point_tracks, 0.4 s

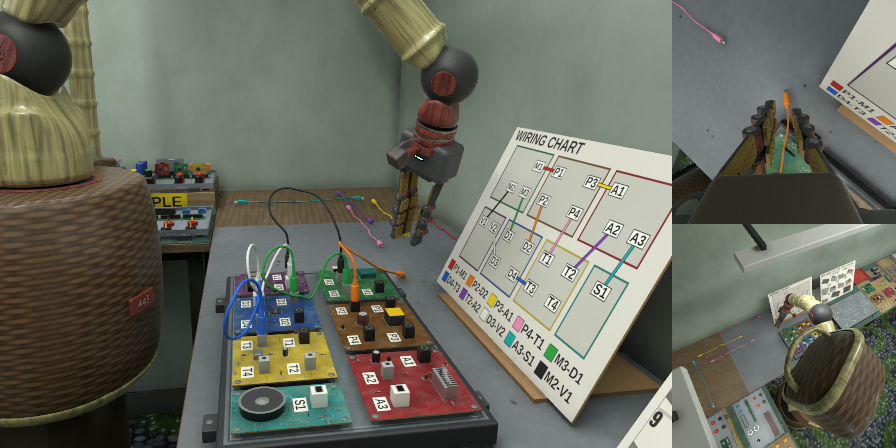R 128 10 952, -13 81 58, 69 49 -53, 21. Base. Camera 1160, 1 -97 -26
0: (424.3, 169.0, 0.883)
1: (400.0, 223.1, 0.963)
2: (418.3, 234.8, 0.941)
base: (0.000, 0.000, 0.000)

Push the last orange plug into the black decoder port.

0: (417.9, 195.9, 0.915)
1: (396.4, 247.4, 0.993)
2: (415.2, 258.1, 0.973)
